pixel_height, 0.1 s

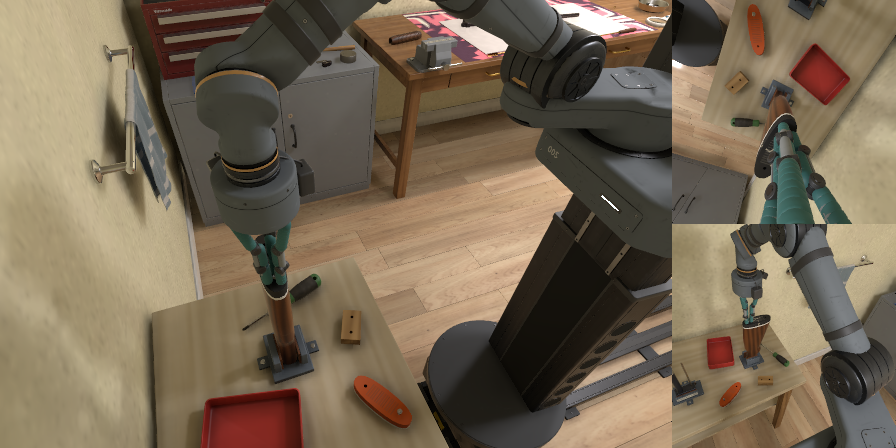R -95 491 379, 1 100 1, -3 1 -100, 8. Base. Camera 777, 0 71 70, 100 0 0

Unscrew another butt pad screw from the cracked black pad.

R273272287500500500492
